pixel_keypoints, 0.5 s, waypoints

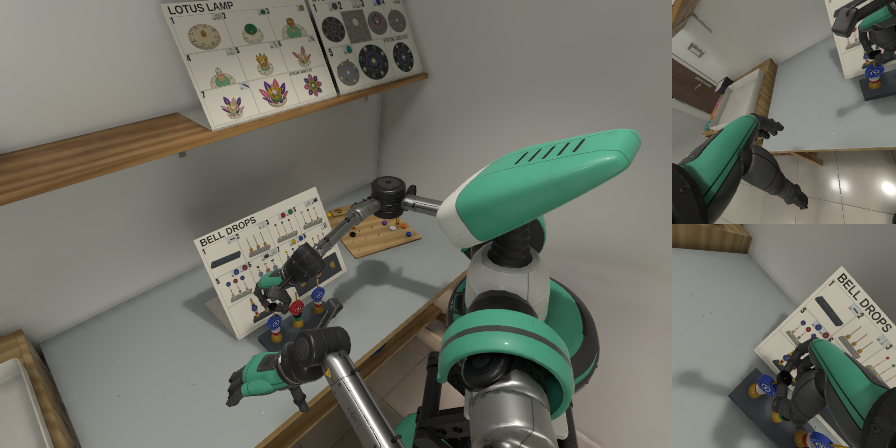R -160 217 1017, -2 83 56, -86 -30 42, 9, tips 17 30 106, 18 63 108, 6 45 62, -10 43 56, -22 42 51. L -113 307 707, 0 83 56, 95 17 -26, 96, tips 15 12 123, 21 -106 124, 4 -106 125, -13 -107 122, -28 -104 102. Base. Camera 883, 0 -83 -56

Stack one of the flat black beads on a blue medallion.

R434585516440638517435633513t500503498i501493496m500499501r500500500l500500500 L430691498466770500407742499 B500500500
